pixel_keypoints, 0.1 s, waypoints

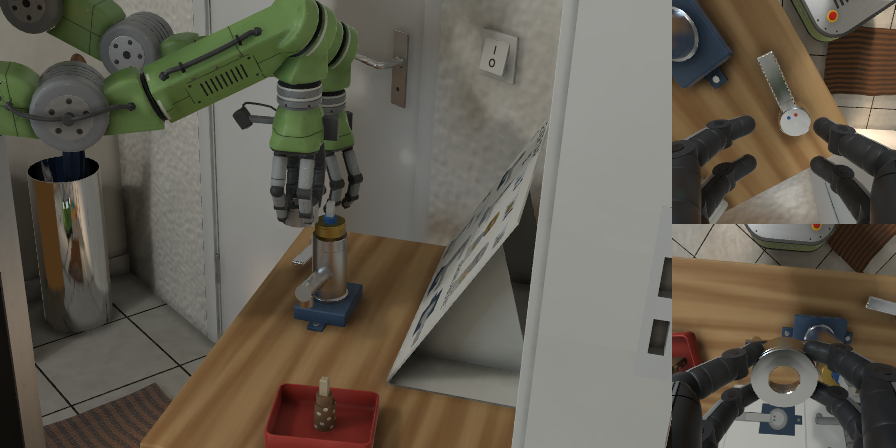R -51 -24 1389, -2 90 43, 18 -42 89, 30, tips 18 -23 146, 18 23 146, -18 25 146, -18 -24 146. L -18 -45 1621, -2 90 43, -63 -35 70, 46, tips 18 31 147, 18 -31 147, -18 -31 146, -18 31 147. Camera 777, 2 -90 -43

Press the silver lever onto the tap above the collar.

R485321522481448527486435517t499527487i503458477m502459479r503541478 L488376519469470514505485522t500500500i500499500m500500500r500500500
